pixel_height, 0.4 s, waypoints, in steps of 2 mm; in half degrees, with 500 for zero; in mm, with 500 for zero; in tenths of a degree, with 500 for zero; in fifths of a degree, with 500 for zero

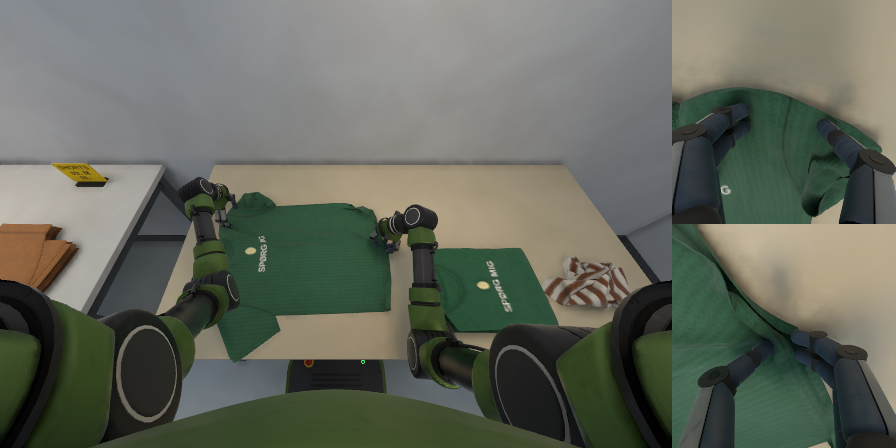R 178 788 405, 0 100 0, 92 0 -39, 21, tips 0 -20 146, 12 16 146, -12 19 147. L -426 787 545, 0 100 -1, 9 1 100, 74, tips 0 46 145, 12 -45 147, -12 -45 147. Base. Head 0 57. Camera 1606, 0 84 54, 100 0 0

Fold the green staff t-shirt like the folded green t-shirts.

R388246407500501500499t500503500i500503501m500503501 L230214409501500500499t500500500i500500500m500500500 B500500500 E499500
